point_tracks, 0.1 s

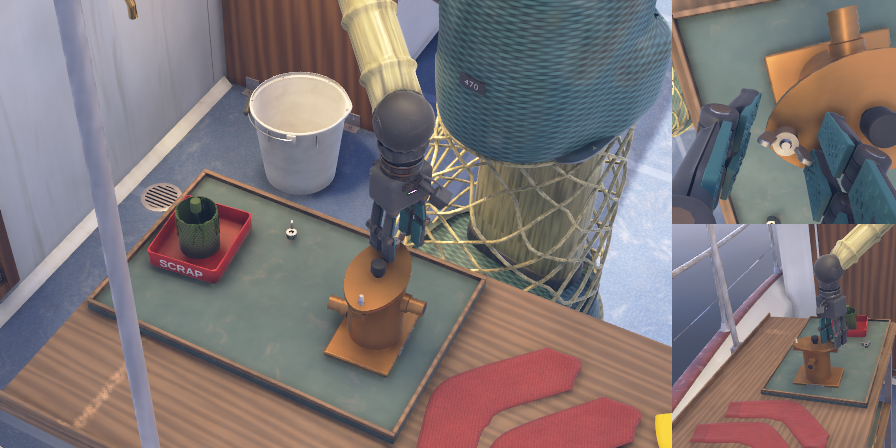R 95 20 1735, 0 71 70, -81 41 -42, 45. Camera 2259, 1 -70 -71
0: (399.6, 178.8, 1.650)
1: (412.5, 227.3, 1.748)
2: (379.7, 244.8, 1.721)

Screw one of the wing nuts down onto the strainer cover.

0: (397.7, 179.1, 1.650)
1: (403.2, 222.8, 1.755)
2: (386.0, 249.5, 1.714)
